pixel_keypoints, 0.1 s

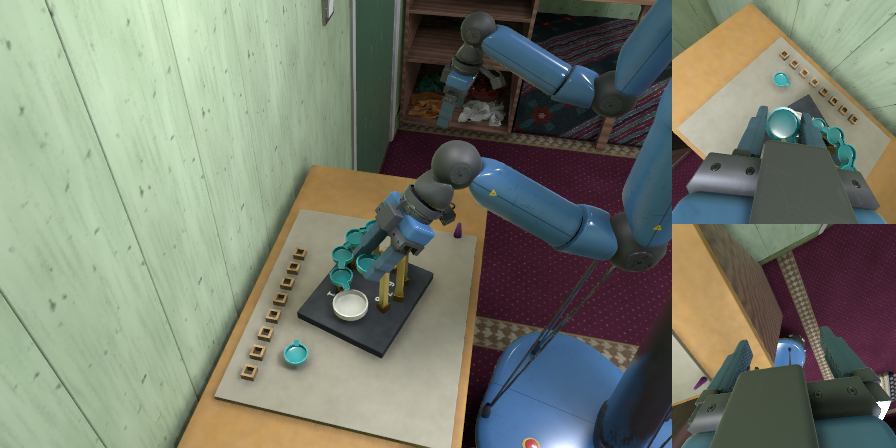R 285 -280 1421, -12 66 74, 47 -62 63, 94. L 55 66 966, -58 70 41, -32 -66 67, 44. Camera 935, -3 -73 -69

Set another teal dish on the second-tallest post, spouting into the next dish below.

R627269500 L592445525540510509556541519
